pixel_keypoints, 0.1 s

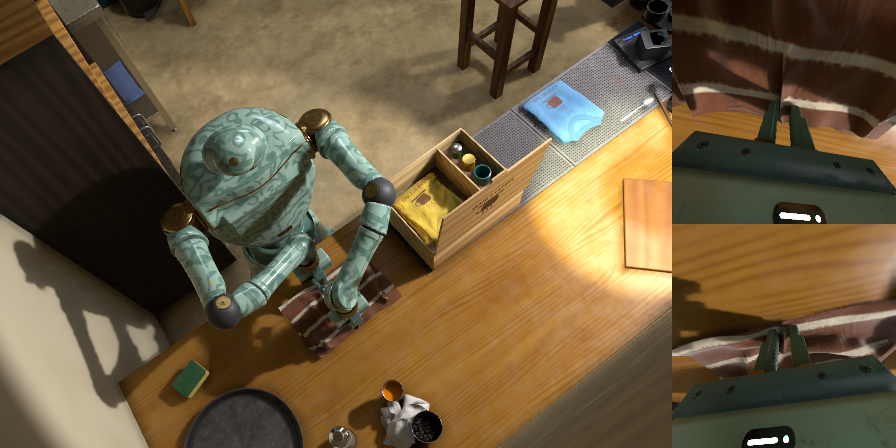R -46 182 1757, 27 56 78, 79 -59 15, 17. L 56 294 1686, 21 49 85, 80 -59 15, 17. Base. Camera 1650, -15 -43 -89

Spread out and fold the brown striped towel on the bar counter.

R473557502481589502488582501 L510623502521641501515650502 B500500500
